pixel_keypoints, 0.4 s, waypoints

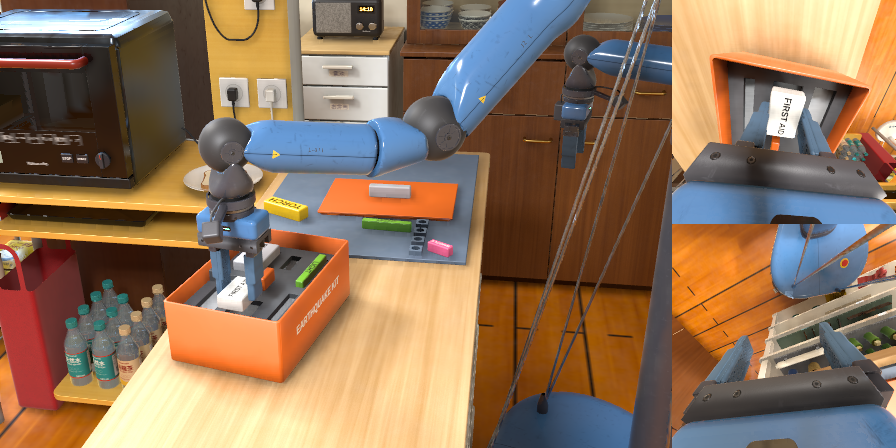R 518 -152 1794, 3 91 42, -42 39 -82, 94. L -144 94 1220, 3 91 42, -93 -13 34, 41. Base. Camera 707, -3 -91 -42

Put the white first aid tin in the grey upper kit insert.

R739316500 L397495505389600504419608507 B500500500
